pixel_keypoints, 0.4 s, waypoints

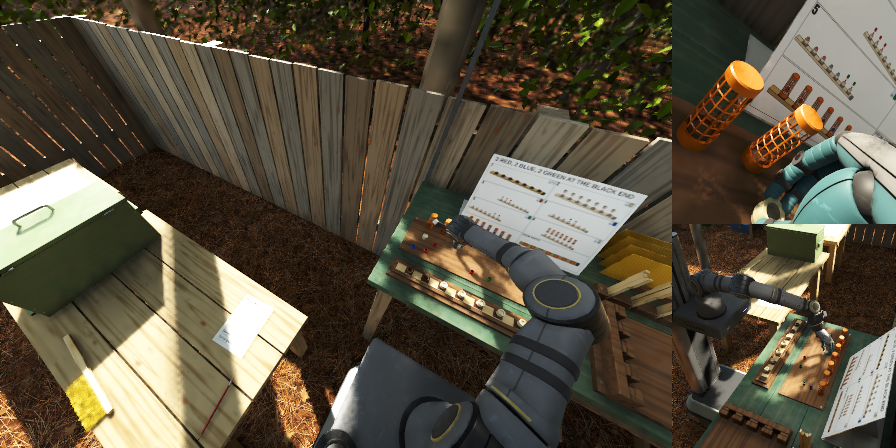R 456 79 836, 3 62 78, 88 -39 28, 13, tips 13 27 104, 20 52 105, 5 52 105. Base. Camera 725, 0 -64 -77

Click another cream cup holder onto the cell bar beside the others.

R636497471619530476622526473t501518494i499491497m500490496 B500500500
